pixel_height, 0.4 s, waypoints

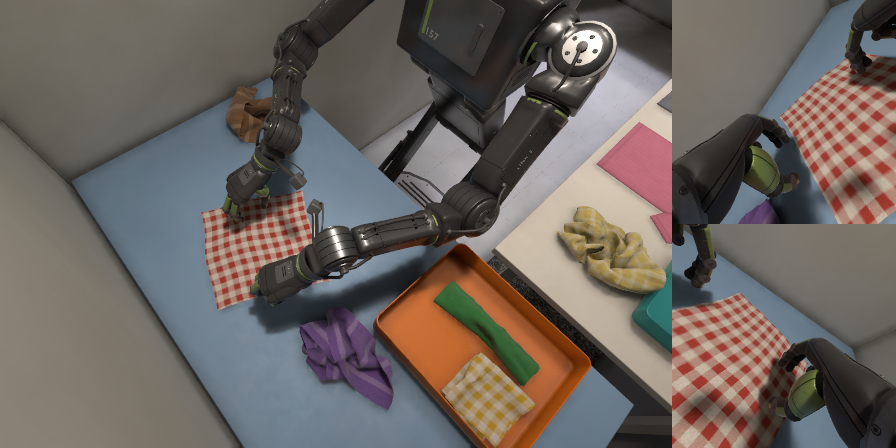R -163 780 442, -2 100 -2, -86 -3 -52, 48, tips 15 15 124, 24 78 125, 6 78 125, -10 40 66, -21 39 60. L -78 765 247, -1 100 0, 98 2 19, 47, tips 15 -16 124, 24 -78 125, 6 -78 125, -10 -40 66, -21 -39 59. Base. Camera 830, 5 88 46, 100 -5 0

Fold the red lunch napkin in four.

R247199051500508499500t500500500i500500500m500500500r500500500l501500499 L266280051500508499499t500499500i500500500m500500500r500500499l500500500
